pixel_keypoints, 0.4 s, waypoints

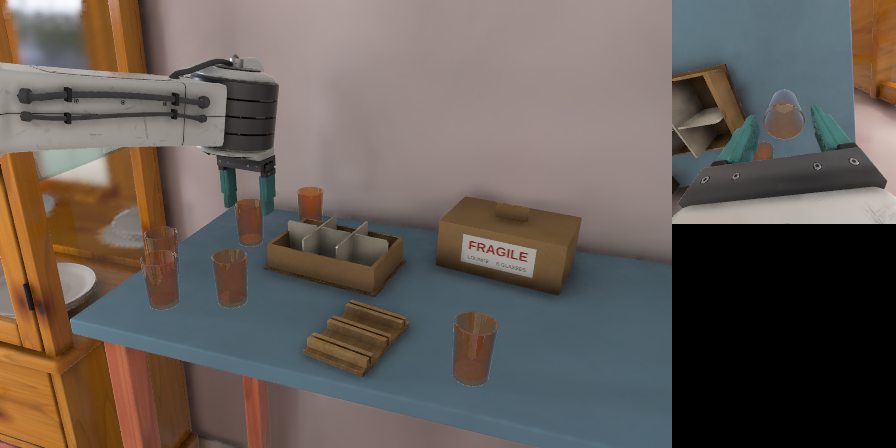R -162 -38 1055, 0 92 39, -89 -18 42, 73. Base. Camera 461, 0 -92 -39

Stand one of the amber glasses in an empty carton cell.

R409374499427472505397463495 B501500500
